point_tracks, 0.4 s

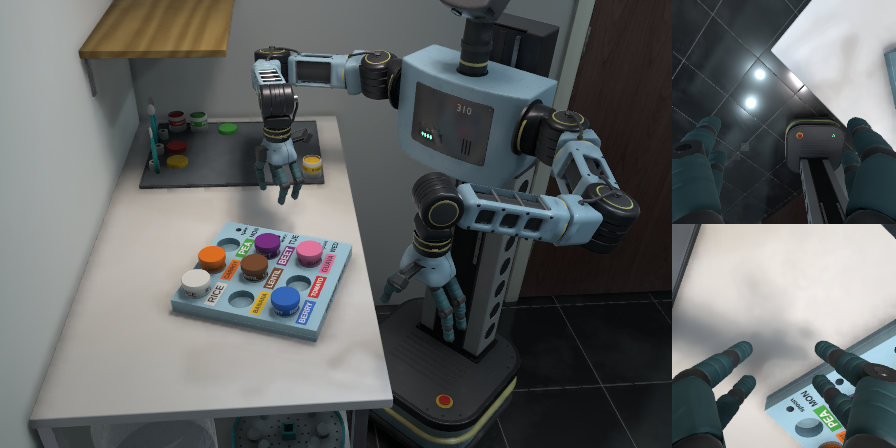R -131 -79 1427, -3 82 57, 62 46 -63, 56, tips 19 -36 131, 19 36 131, -19 36 131, -19 -36 131. L 147 145 1056, -2 81 58, -74 -40 53, 112, tips 19 66 131, 19 -66 131, -19 -66 131, -19 66 131. Base. Camera 1676, 2 -81 -58
0: (276.5, 141.6, 1.358)
1: (268.5, 181.5, 1.451)
2: (287.4, 195.7, 1.403)
3: (0.019, -0.036, 0.131)
4: (0.019, 0.036, 0.131)
5: (-0.019, 0.036, 0.131)
6: (-0.019, -0.036, 0.131)
10: (429.2, 252.8, 0.986)
11: (390.8, 290.4, 1.091)
12: (454.3, 327.3, 1.021)
13: (0.019, 0.066, 0.131)
14: (0.019, -0.066, 0.131)
15: (-0.019, -0.066, 0.131)
16: (-0.019, 0.066, 0.131)
base: (0.000, 0.000, 0.000)

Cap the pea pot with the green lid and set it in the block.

0: (260.2, 120.5, 1.446)
1: (255.5, 158.7, 1.542)
2: (270.0, 172.2, 1.490)
10: (429.1, 252.5, 0.986)
11: (390.7, 290.2, 1.091)
12: (454.2, 327.1, 1.021)
